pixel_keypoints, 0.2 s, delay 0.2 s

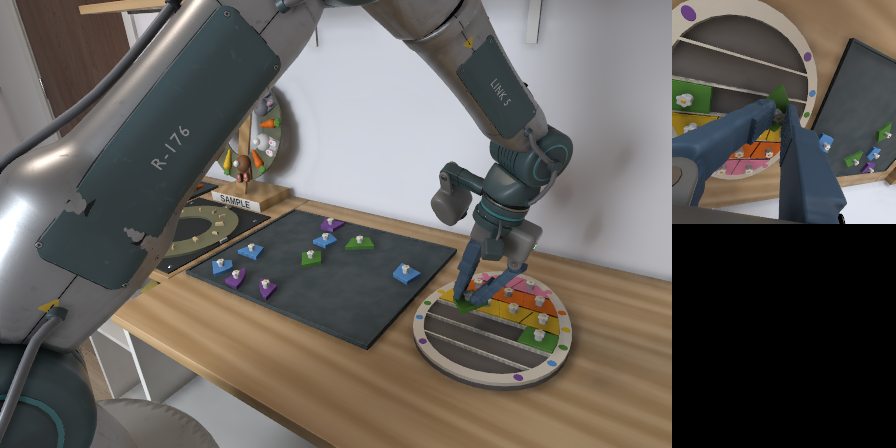R 204 106 721, -18 81 55, -78 -46 42, 13. Base. Camera 496, -7 -90 -43

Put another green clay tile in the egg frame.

R676520469656615482647595491 B500500500
